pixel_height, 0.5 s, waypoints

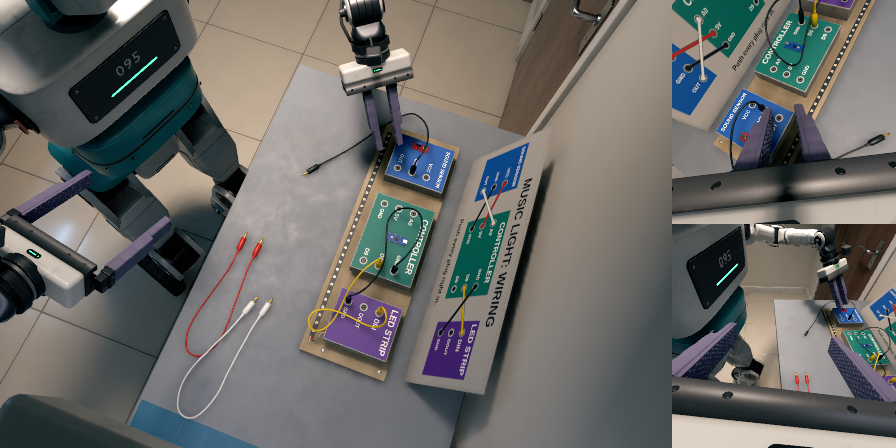R -295 714 297, 42 49 76, 86 4 -50, 128. L 121 942 533, 23 78 -58, -96 9 -26, 30. Camera 1071, 2 94 35, 100 -2 0

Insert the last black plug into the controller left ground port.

L360146121513569508500
